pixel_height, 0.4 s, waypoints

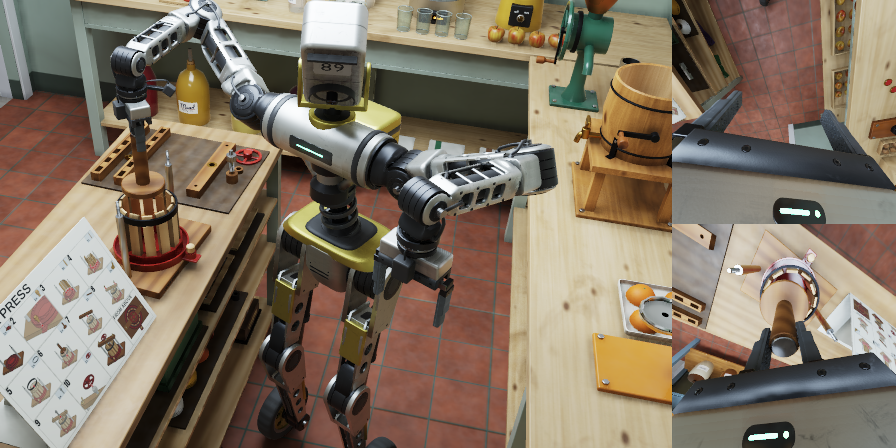R -424 932 1540, 0 100 1, 49 1 -87, 33. L 167 846 922, 0 100 0, 79 0 -61, 110. Base. Camera 1273, 3 60 80, 100 -5 0

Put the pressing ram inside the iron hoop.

R144186219499500500490 L408301427
